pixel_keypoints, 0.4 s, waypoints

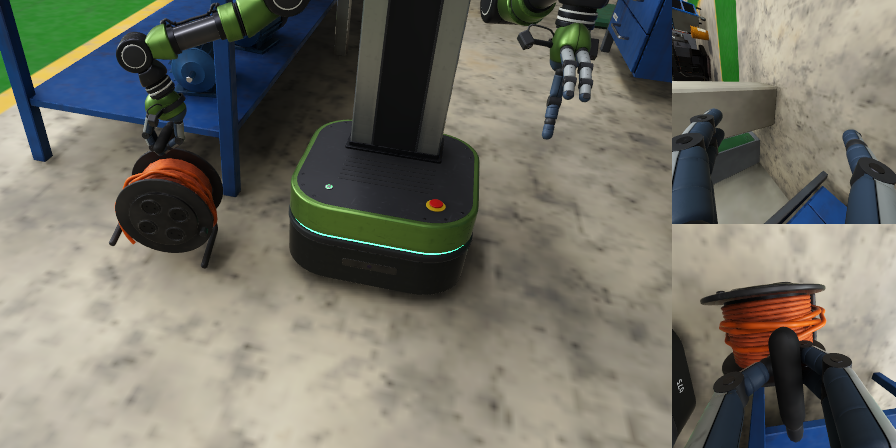R -412 -179 1331, -25 76 60, -97 -22 -11, 0, tips 0 -3 144, 12 2 144, -12 1 143. L 356 -176 882, -20 96 -21, 8 23 97, 126, tips 0 75 145, 12 -74 147, -12 -74 147. Camera 1042, 7 -79 -61

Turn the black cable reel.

R331291471335363474327360476t500526481i500483490m500483490 L732232501710359501738302501
